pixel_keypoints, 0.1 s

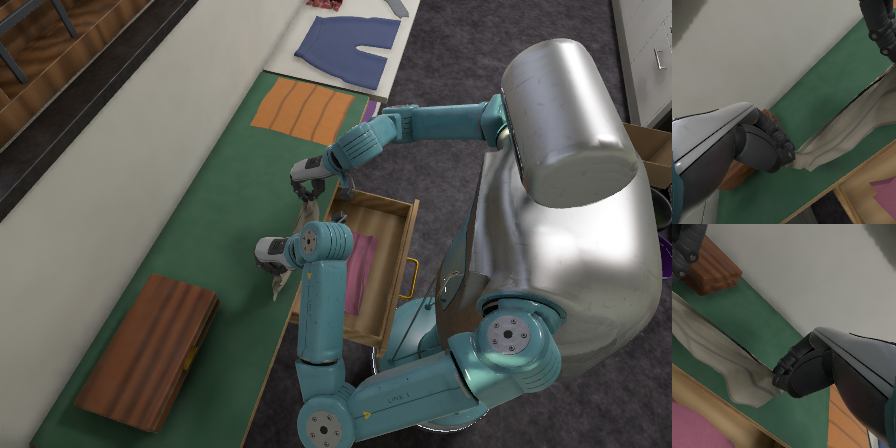R -65 -65 937, -4 53 85, -96 -26 12, 0, tips 14 41 123, 20 52 125, 4 52 124. L -120 93 835, -4 53 85, 96 27 -12, 0, tips 15 -42 123, 20 -53 125, 5 -48 123. Base. Camera 1696, 4 -53 -85

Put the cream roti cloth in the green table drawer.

R470408500476459500468456500t503514494i499488495m500497499 L437522500447566500438563500t502487495i500512495m500502499 B500500500
